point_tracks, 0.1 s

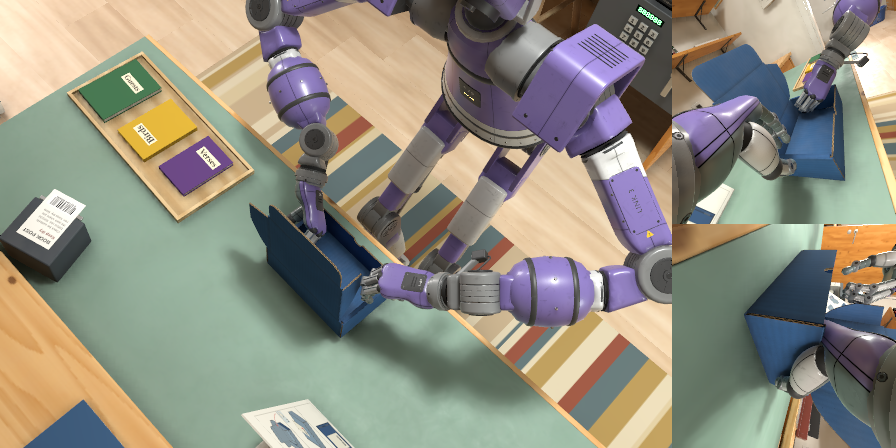R -106 46 1586, -72 67 21, 59 74 -33, 5, tips 13 37 123, 20 56 124, 5 58 123, -12 57 121. L 90 124 1462, -30 34 89, 90 40 15, 26, tips 15 -27 124, 21 -67 125, 4 -67 125, -13 -68 121. Base. Camera 2167, 7 -49 -87
0: (325.0, 205.9, 1.561)
1: (279.0, 241.2, 1.590)
2: (286.0, 250.4, 1.582)
3: (0.013, 0.037, 0.123)
4: (0.020, 0.056, 0.124)
5: (0.005, 0.058, 0.123)
6: (-0.012, 0.057, 0.121)
10: (408.3, 271.5, 1.355)
11: (394.2, 294.6, 1.466)
12: (372.3, 285.0, 1.459)
13: (0.015, -0.027, 0.124)
14: (0.021, -0.067, 0.125)
15: (0.004, -0.067, 0.125)
16: (-0.013, -0.068, 0.121)
base: (0.000, 0.000, 0.000)

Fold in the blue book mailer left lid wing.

0: (324.7, 208.2, 1.572)
1: (278.5, 243.8, 1.595)
2: (284.3, 251.3, 1.589)
3: (0.018, 0.057, 0.115)
4: (0.020, 0.047, 0.121)
5: (0.005, 0.055, 0.122)
6: (-0.012, 0.055, 0.120)
10: (406.0, 263.1, 1.365)
11: (392.8, 294.3, 1.468)
12: (371.3, 282.5, 1.466)
13: (0.015, -0.026, 0.124)
15: (0.004, -0.068, 0.125)
16: (-0.013, -0.067, 0.121)
